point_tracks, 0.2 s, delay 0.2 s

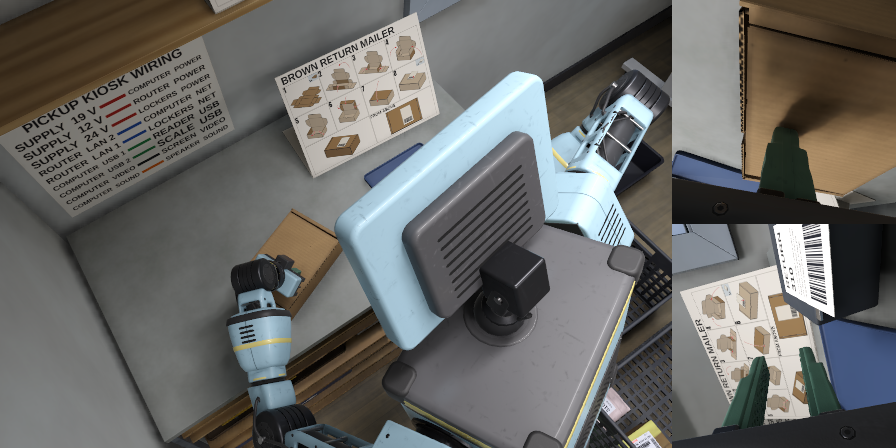R 332 -167 1441, -45 -58 67, 19 67 71, 28. L -98 118 1362, 34 4 94, -82 -48 32, 0. Base. Camera 2134, -6 -47 -88
0: (496.7, 182.5, 1.360)
1: (465.8, 149.7, 1.424)
2: (466.4, 164.2, 1.458)
10: (271.5, 274.7, 1.250)
11: (290.6, 270.2, 1.365)
12: (297.2, 274.5, 1.359)
base: (0.000, 0.000, 0.000)

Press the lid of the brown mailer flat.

0: (526.0, 183.7, 1.365)
1: (493.7, 152.4, 1.433)
2: (494.2, 167.1, 1.466)
10: (271.7, 275.2, 1.252)
11: (290.8, 270.9, 1.368)
12: (297.4, 275.2, 1.361)
